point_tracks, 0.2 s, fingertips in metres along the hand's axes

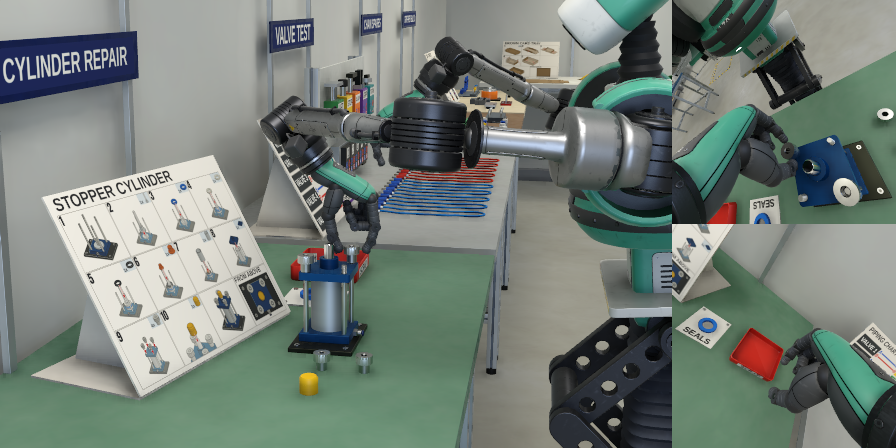R 112 -122 1886, 0 98 22, -98 -5 21, 23, tips 15 20 124, 15 73 125, 6 44 75, -10 40 66, -22 39 60. L 25 33 1568, -1 98 22, -100 -1 -1, 16, tips 15 -25 124, 15 -69 125, 7 -44 74, -10 -40 66, -22 -39 59. Base. Camera 525, 0 -98 -22
0: (395.1, 95.2, 1.860)
1: (405.3, 159.1, 1.882)
2: (382.8, 158.3, 1.891)
3 thumb: (0.015, 0.020, 0.124)
4 index: (0.015, 0.073, 0.125)
5 middle: (0.006, 0.044, 0.075)
6 ring: (-0.010, 0.040, 0.066)
7 little: (-0.022, 0.039, 0.060)
10: (352.0, 169.1, 1.541)
11: (339.8, 244.2, 1.568)
12: (362.5, 244.3, 1.568)
13 thumb: (0.015, -0.025, 0.124)
14 index: (0.015, -0.069, 0.125)
15 middle: (0.007, -0.044, 0.074)
16 ring: (-0.010, -0.040, 0.066)
17 little: (-0.022, -0.039, 0.059)
base: (0.000, 0.000, 0.000)

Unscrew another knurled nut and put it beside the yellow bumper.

0: (395.1, 95.1, 1.860)
1: (405.2, 159.1, 1.882)
2: (382.9, 158.3, 1.891)
4 index: (0.015, 0.072, 0.125)
5 middle: (0.007, 0.044, 0.074)
7 little: (-0.021, 0.039, 0.060)
10: (352.0, 168.6, 1.541)
11: (341.3, 243.8, 1.567)
12: (361.0, 243.8, 1.568)
13 thumb: (0.015, -0.029, 0.125)
14 index: (0.015, -0.064, 0.125)
15 middle: (0.006, -0.044, 0.074)
16 ring: (-0.010, -0.041, 0.066)
17 little: (-0.021, -0.039, 0.059)
